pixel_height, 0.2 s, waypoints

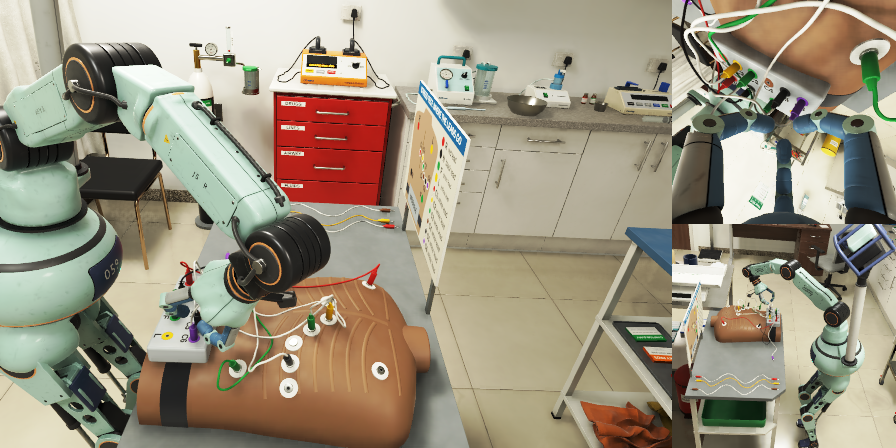R -181 467 508, -58 73 36, -30 22 -93, 24, tips 0 -20 132, 17 10 133, -18 10 132. Base. Camera 631, 3 50 86, 100 -6 0

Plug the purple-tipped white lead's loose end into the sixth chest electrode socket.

R199290184507483489501t500500500i501500500m499500500 B500500500
